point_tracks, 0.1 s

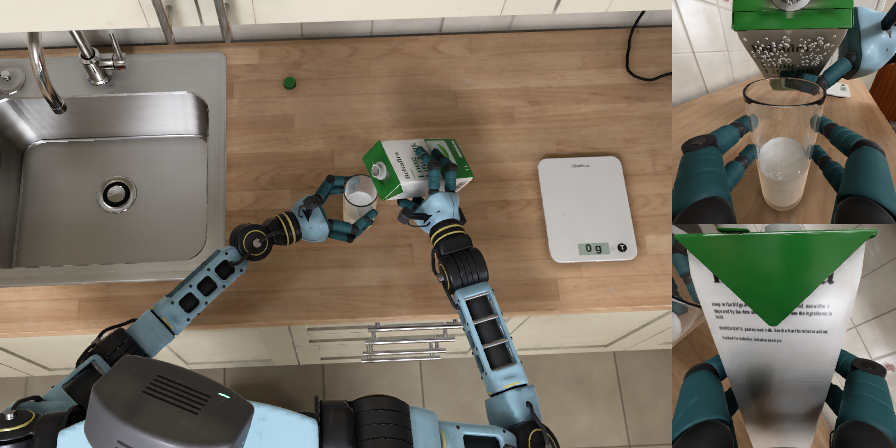R 148 -103 1361, -29 -82 49, 47 -57 -67, 53, tips 19 -34 130, 19 35 131, -19 35 131, -19 -34 131. L 44 -41 1410, 89 -33 32, 43 85 -31, 57, tips 19 36 131, 19 -37 131, -19 -37 131, -19 36 131. Camera 1407, 0 -34 -94
0: (440.7, 220.5, 1.302)
1: (406.3, 178.2, 1.385)
2: (428.2, 153.3, 1.336)
3: (0.019, -0.034, 0.130)
4: (0.019, 0.035, 0.131)
5: (-0.019, 0.035, 0.131)
6: (-0.019, -0.034, 0.131)
10: (300.8, 222.1, 1.371)
11: (367.7, 218.3, 1.398)
12: (349.6, 183.8, 1.422)
13: (0.019, 0.036, 0.131)
14: (0.019, -0.037, 0.131)
15: (-0.019, -0.037, 0.131)
16: (-0.019, 0.036, 0.131)

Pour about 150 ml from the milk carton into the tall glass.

0: (443.0, 221.7, 1.301)
1: (409.5, 176.6, 1.378)
2: (431.8, 157.9, 1.346)
3: (0.019, -0.008, 0.123)
4: (0.019, -0.003, 0.118)
5: (-0.019, -0.003, 0.118)
6: (-0.019, 0.004, 0.118)
10: (300.7, 222.2, 1.371)
11: (365.7, 215.0, 1.400)
12: (351.3, 187.3, 1.419)
13: (0.019, 0.032, 0.130)
14: (0.019, -0.031, 0.131)
15: (-0.019, -0.030, 0.130)
16: (-0.019, 0.030, 0.131)
